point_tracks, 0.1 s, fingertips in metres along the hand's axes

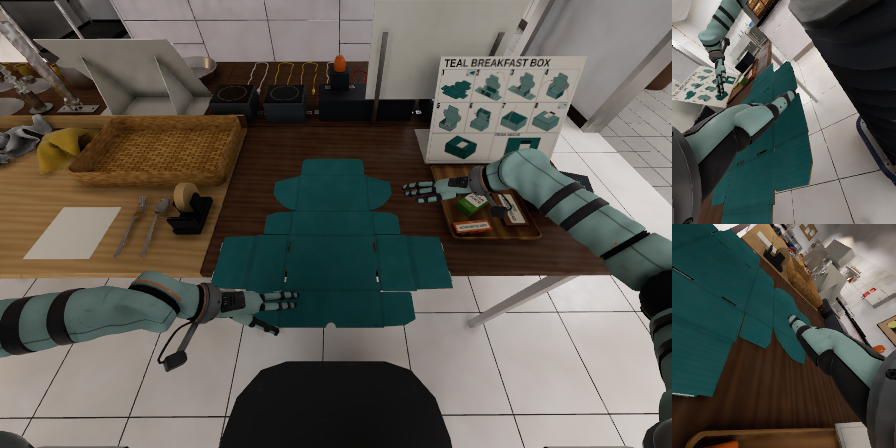R 253 -44 643, -10 53 84, -90 -41 15, 24, tips 47 87 62, 22 118 85, 3 129 86. L -160 191 511, 5 56 83, -94 31 -15, 34, tips 63 -73 70, 21 -115 88, 3 -124 90. Base. Head 0 47. Camera 1350, 0 -57 -82
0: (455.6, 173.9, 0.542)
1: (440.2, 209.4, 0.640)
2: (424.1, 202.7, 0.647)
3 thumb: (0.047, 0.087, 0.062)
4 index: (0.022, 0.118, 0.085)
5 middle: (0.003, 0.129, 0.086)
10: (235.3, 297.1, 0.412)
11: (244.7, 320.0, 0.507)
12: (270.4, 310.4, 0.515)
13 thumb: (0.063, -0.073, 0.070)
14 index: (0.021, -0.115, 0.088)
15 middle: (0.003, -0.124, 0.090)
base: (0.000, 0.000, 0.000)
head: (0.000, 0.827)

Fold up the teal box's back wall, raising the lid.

0: (455.7, 173.8, 0.542)
1: (440.3, 209.3, 0.640)
2: (424.2, 202.6, 0.646)
4 index: (0.023, 0.121, 0.081)
10: (235.4, 297.1, 0.412)
11: (247.1, 319.1, 0.508)
12: (268.1, 311.2, 0.515)
13 thumb: (0.050, -0.086, 0.064)
14 index: (0.022, -0.119, 0.083)
15 middle: (0.003, -0.128, 0.085)
